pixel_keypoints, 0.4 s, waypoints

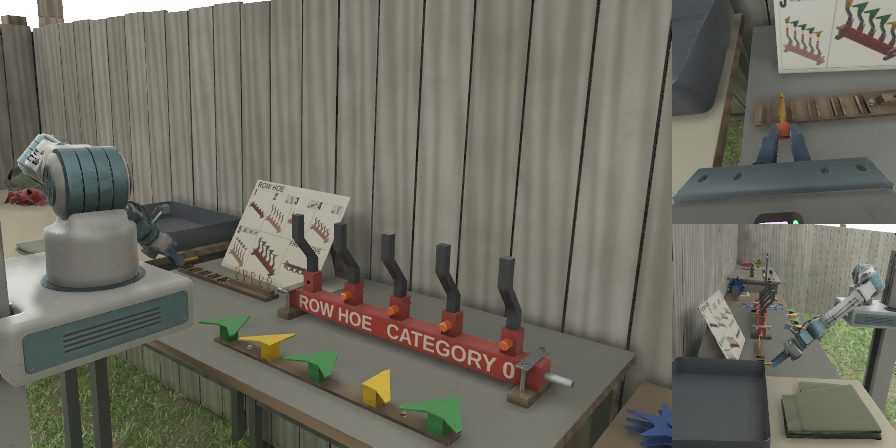R -469 108 1762, 45 58 68, 75 16 -64, 16. Base. Camera 552, 2 -98 -22

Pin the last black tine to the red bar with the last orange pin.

R332527420357562421362565427 B500500500
